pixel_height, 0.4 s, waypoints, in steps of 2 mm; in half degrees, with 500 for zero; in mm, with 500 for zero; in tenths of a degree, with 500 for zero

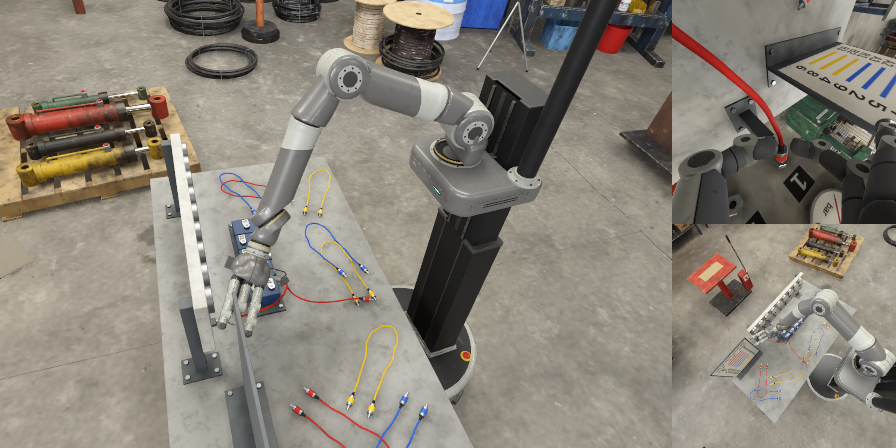R -185 988 659, -29 61 -74, 22 -71 -67, 14, tips 0 -20 157, 30 118 163, 0 18 161, -30 116 163. Base. Camera 1989, 5 69 72, 100 -8 0

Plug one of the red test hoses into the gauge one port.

R230321501500500500493t500500501i500507494m500493500r500508493 B500500500
